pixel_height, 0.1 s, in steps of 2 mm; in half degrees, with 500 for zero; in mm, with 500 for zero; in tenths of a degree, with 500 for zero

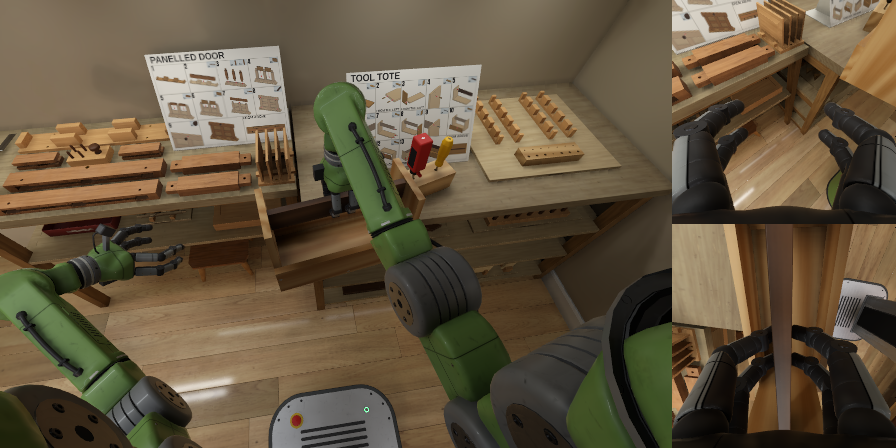R 9 557 426, 0 100 1, 31 1 -95, 9, tips 18 -12 146, 18 13 146, -18 13 145, -18 -12 146. L -411 634 363, 42 57 70, 86 -1 -51, 89, tips 18 52 146, 18 -52 146, -18 -52 146, -18 52 147. Base. Camera 1553, 0 83 55, 100 -1 0

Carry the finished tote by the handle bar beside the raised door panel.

R340202501500500500491t500536476i500453463m500453463r500546464 L161243461500500501501t500500500i500500500m500500500r500501500 B513497507
